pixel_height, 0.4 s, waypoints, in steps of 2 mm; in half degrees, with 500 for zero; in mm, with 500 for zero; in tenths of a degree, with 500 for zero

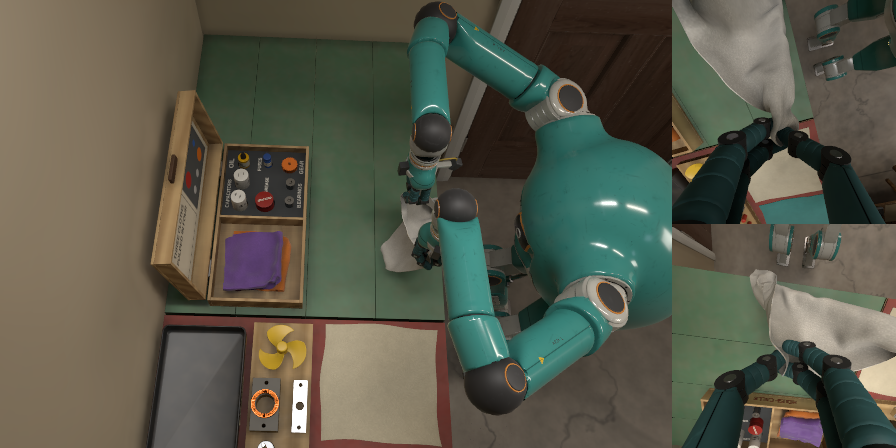R 214 1193 655, -1 100 0, 17 0 -99, 0, tips 0 -5 145, 12 6 148, -12 -2 144. L 244 1188 496, -1 100 0, 93 1 -36, 0, tips 0 1 144, 12 -5 147, -12 -1 145. Base. Camera 2126, 4 90 44, 100 -4 0

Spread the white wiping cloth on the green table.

R424169492500517500500t500532477i500472483m500480487 L437245493500497500500t500470479i500528482m500523486 B500500500
